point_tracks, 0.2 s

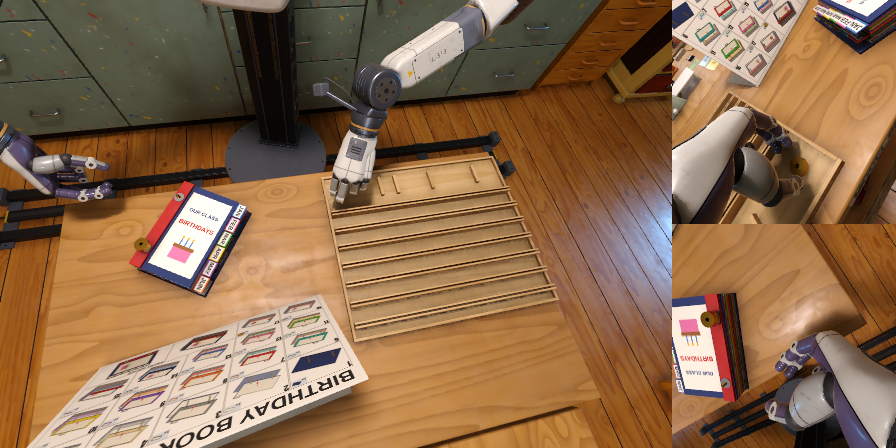R -459 -91 606, 83 -3 55, -37 72 59, 36, tips 15 22 125, 24 73 126, 6 72 125, -10 40 67, -21 39 60. L 14 -90 704, -8 40 91, 30 -87 40, 36, tips 15 -21 125, 23 -72 125, 6 -73 125, -10 -40 66, -21 -40 59. Base. Camera 656, 8 -39 -92
0: (15.3, 173.5, 0.539)
1: (100.0, 165.1, 0.589)
2: (102.4, 188.0, 0.622)
3: (0.015, 0.022, 0.125)
4: (0.024, 0.073, 0.126)
5: (0.006, 0.072, 0.125)
6: (-0.010, 0.040, 0.067)
7: (-0.021, 0.039, 0.060)
10: (347.1, 151.8, 0.595)
11: (344.6, 173.8, 0.716)
12: (337.4, 193.9, 0.693)
13: (0.015, -0.021, 0.125)
14: (0.023, -0.072, 0.125)
15: (0.006, -0.073, 0.125)
16: (-0.010, -0.040, 0.066)
17: (-0.021, -0.040, 0.059)
base: (0.000, 0.000, 0.000)

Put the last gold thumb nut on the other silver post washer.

0: (15.4, 173.6, 0.539)
1: (100.0, 165.1, 0.589)
2: (102.4, 188.1, 0.622)
4: (0.023, 0.072, 0.125)
7: (-0.021, 0.040, 0.059)
10: (346.5, 154.5, 0.603)
11: (344.2, 175.8, 0.724)
12: (337.1, 195.8, 0.701)
14: (0.023, -0.073, 0.125)
